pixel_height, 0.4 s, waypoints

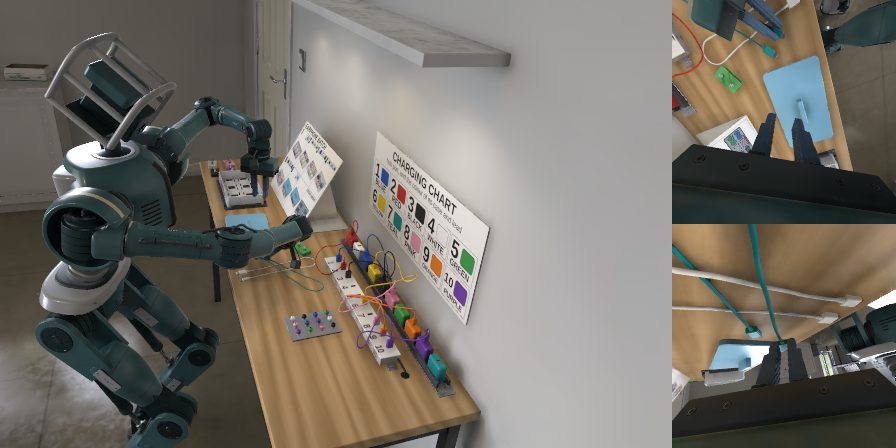R -183 870 1341, -61 69 38, -52 0 -85, 11. L -195 727 1477, 1 100 0, -96 1 29, 24. Base. Camera 910, 3 49 87, 100 -6 0

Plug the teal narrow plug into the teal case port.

R264227148485473467489 L259192183 B500500500
